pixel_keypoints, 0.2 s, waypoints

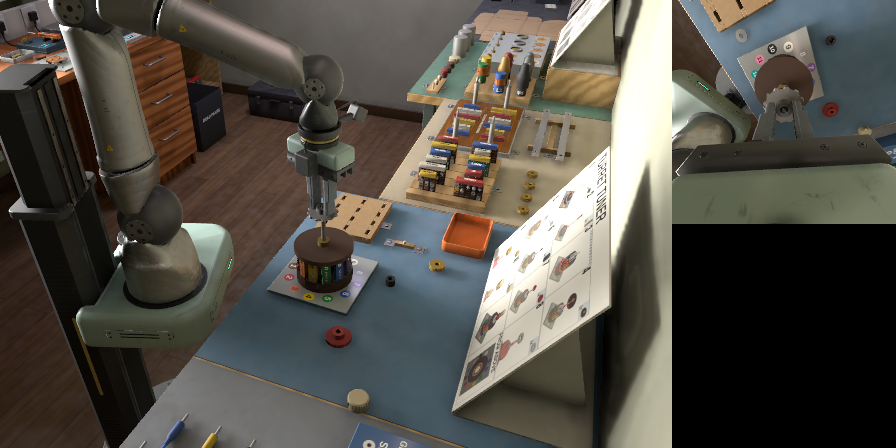R -24 -34 991, 1 82 57, 75 36 -55, 21. Base. Camera 703, -1 -82 -57

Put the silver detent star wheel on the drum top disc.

R483399518478484515493494519 B500500500
